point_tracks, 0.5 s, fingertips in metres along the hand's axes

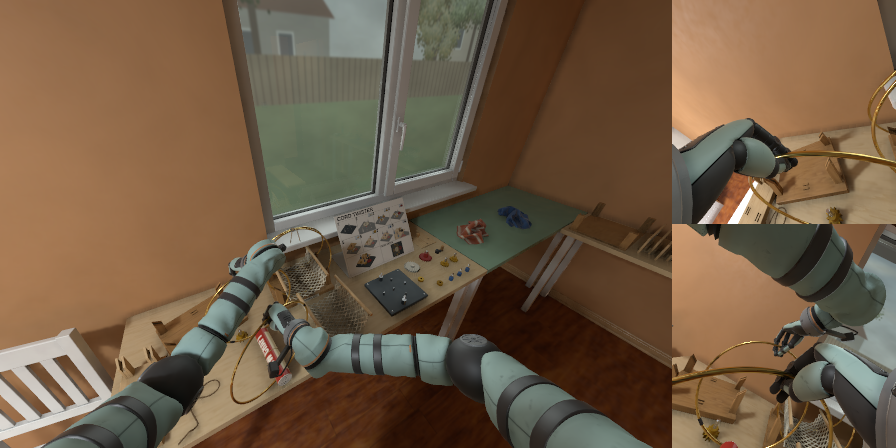R -185 255 623, -59 45 67, -35 -89 29, 0, tips 11 50 98, 17 35 102, 4 33 102. L -284 163 728, -15 68 72, 94 33 -12, 0, tips 9 -43 102, 17 -40 104, 3 -44 106. Base. Head 0 32. Camera 1581, 0 -84 -54
0: (285.3, 310.7, 0.542)
1: (266.0, 323.5, 0.620)
2: (264.1, 315.8, 0.625)
3 thumb: (0.011, 0.050, 0.098)
4 index: (0.017, 0.035, 0.102)
5 middle: (0.004, 0.033, 0.102)
10: (237.3, 253.0, 0.642)
11: (246.0, 277.0, 0.727)
12: (240.3, 274.8, 0.729)
13 thumb: (0.009, -0.043, 0.102)
14 index: (0.017, -0.040, 0.104)
15 middle: (0.003, -0.044, 0.106)
base: (0.000, 0.000, 0.000)
head: (0.000, 0.559)

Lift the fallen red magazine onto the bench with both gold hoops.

0: (285.3, 310.8, 0.541)
1: (266.0, 323.5, 0.620)
2: (264.1, 315.9, 0.625)
3 thumb: (0.016, 0.060, 0.092)
4 index: (0.016, 0.025, 0.097)
5 middle: (0.004, 0.031, 0.100)
10: (233.5, 247.5, 0.618)
11: (242.7, 271.5, 0.707)
12: (237.0, 268.7, 0.709)
13 thumb: (0.011, -0.053, 0.098)
14 index: (0.017, -0.035, 0.102)
15 middle: (0.004, -0.036, 0.101)
head: (0.002, 0.561)
